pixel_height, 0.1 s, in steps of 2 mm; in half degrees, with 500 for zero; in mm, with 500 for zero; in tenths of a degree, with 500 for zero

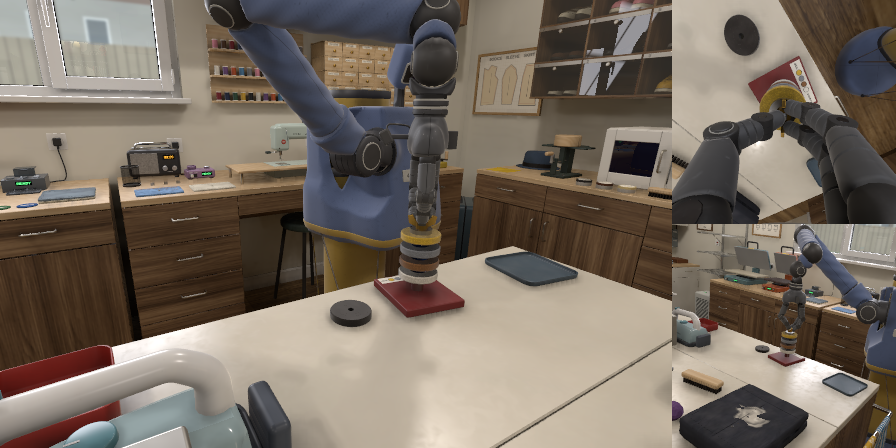R 163 191 697, 0 100 0, 18 1 98, 0, tips 0 -11 173, 15 9 178, -15 10 178. Base. Camera 1242, 0 29 96, 100 -1 0

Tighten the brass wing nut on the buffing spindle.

R421214525501508500500t500521489i500477488m500477488 B500500500
